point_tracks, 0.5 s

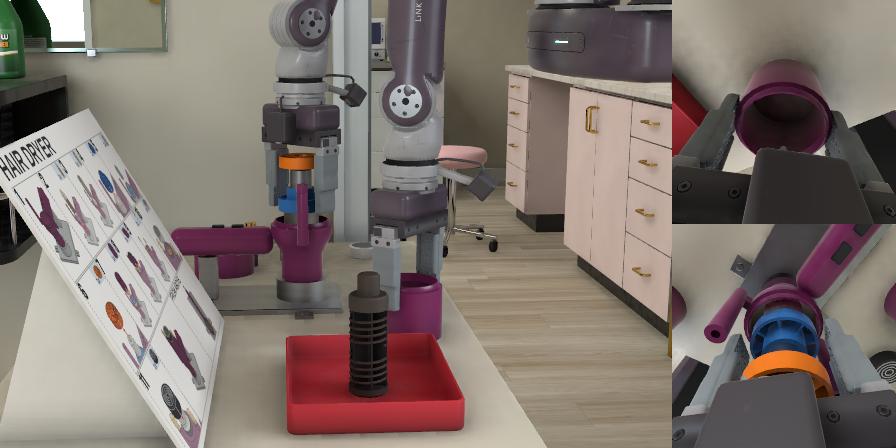R -45 -32 1287, 0 98 19, -75 -13 65, 72. L 84 78 1163, 0 98 19, 59 -15 79, 79. Base. Camera 361, 0 -98 -20
0: (299.7, 105.4, 1.263)
1: (326.8, 202.5, 1.257)
2: (275.1, 194.5, 1.316)
10: (408.9, 188.5, 1.139)
11: (429.0, 281.3, 1.202)
12: (383.8, 298.9, 1.124)
base: (0.000, 0.000, 0.000)

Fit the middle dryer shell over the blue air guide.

0: (299.0, 55.9, 1.251)
1: (332.8, 154.5, 1.238)
2: (268.3, 147.2, 1.312)
10: (409.0, 183.4, 1.139)
11: (426.9, 277.4, 1.197)
12: (386.1, 292.8, 1.127)
